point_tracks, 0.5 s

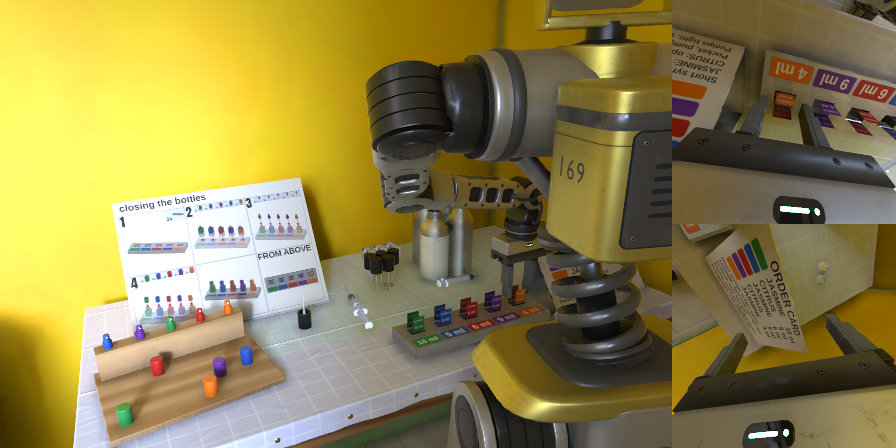R 556 -63 1102, -7 77 63, -28 -62 73, 110. L 382 136 1080, 5 95 32, -92 17 -36, 44. Base. Camera 1293, -4 -95 -31
0: (616.3, 145.5, 1.026)
1: (613.9, 212.2, 1.054)
2: (574.4, 177.1, 1.149)
10: (520.3, 234.2, 1.041)
11: (504.3, 291.0, 1.068)
12: (528.3, 284.5, 1.091)
base: (0.000, 0.000, 0.000)

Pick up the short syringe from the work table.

0: (616.4, 145.4, 1.026)
1: (614.0, 212.2, 1.054)
2: (574.5, 177.1, 1.149)
10: (513.5, 207.2, 1.026)
11: (495.0, 263.7, 1.062)
12: (524.1, 260.6, 1.069)
